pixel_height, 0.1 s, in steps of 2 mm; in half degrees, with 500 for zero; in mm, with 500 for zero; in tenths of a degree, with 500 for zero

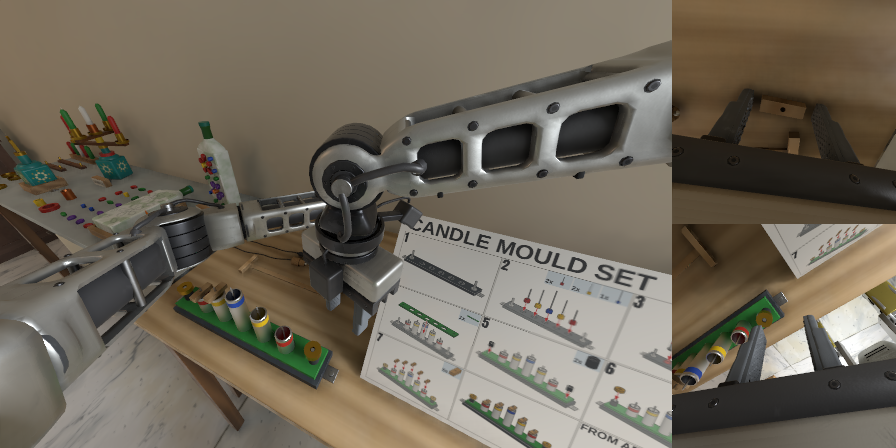R 14 285 194, 0 100 0, 70 0 -71, 40. L 15 450 415, 1 100 0, 81 0 -59, 61. Base. Camera 1244, 0 58 82, 100 0 0

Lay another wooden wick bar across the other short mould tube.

L340273397500500500460 B500500500
